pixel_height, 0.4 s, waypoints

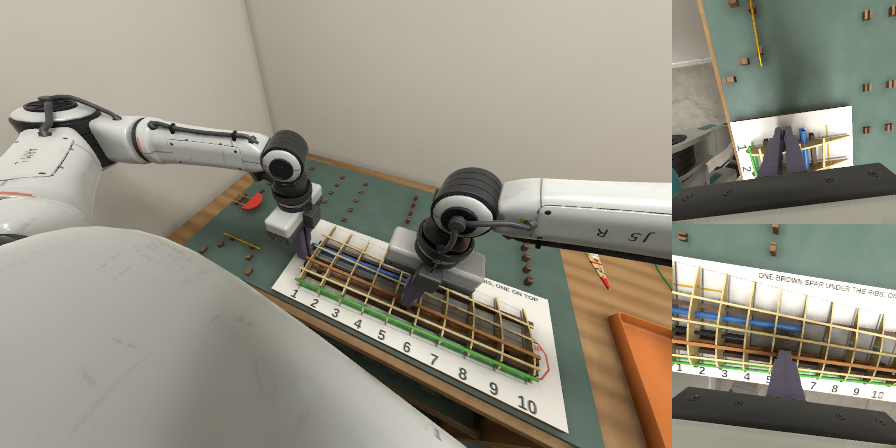R 142 429 183, -1 100 0, 90 1 -43, 0. L -76 447 305, 0 100 0, 42 0 91, 6. Base. Head 34 49. Camera 503, 0 75 66, 100 0 0

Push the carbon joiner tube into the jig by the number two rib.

R407298070500500500500 L303251056500500500515 B500500500
